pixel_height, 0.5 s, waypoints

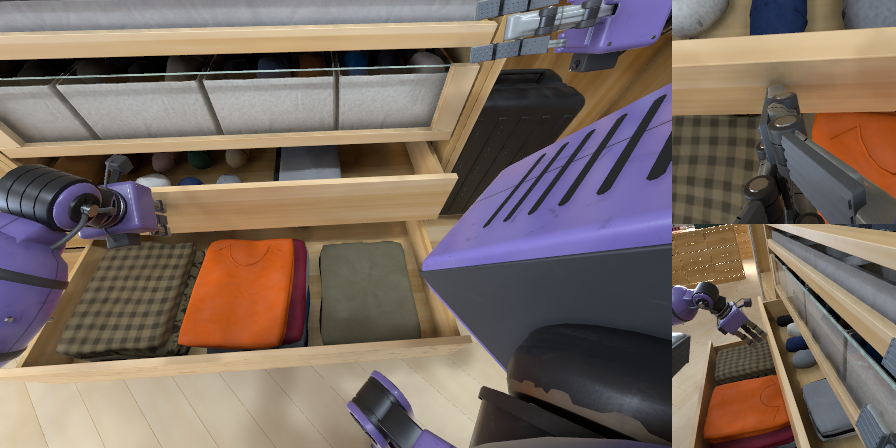R 195 125 395, -97 20 11, 18 34 92, 128. L -380 449 334, -13 85 50, 97 0 25, 0. Camera 743, 0 81 58, 100 0 0

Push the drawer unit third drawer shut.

R485031618500500500500 L173189294501500500500
